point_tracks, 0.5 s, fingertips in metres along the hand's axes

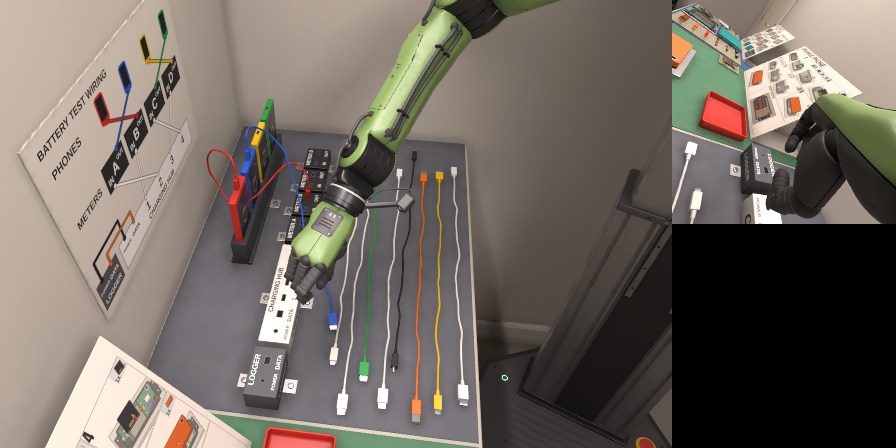R -38 108 844, -26 83 50, -45 35 -82, 12, tips 18 28 106, 18 66 108, 6 43 74, -10 40 66. Base. Camera 824, 0 -69 -73
0: (329.9, 228.7, 0.784)
1: (315.2, 289.0, 0.857)
2: (304.8, 298.7, 0.831)
3 thumb: (0.018, 0.028, 0.106)
4 index: (0.018, 0.066, 0.108)
5 middle: (0.006, 0.043, 0.074)
6 ring: (-0.010, 0.040, 0.066)
base: (0.000, 0.000, 0.000)

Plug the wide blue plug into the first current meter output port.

0: (334.1, 233.5, 0.798)
1: (323.7, 293.7, 0.871)
2: (312.1, 302.8, 0.845)
3 thumb: (0.018, 0.027, 0.106)
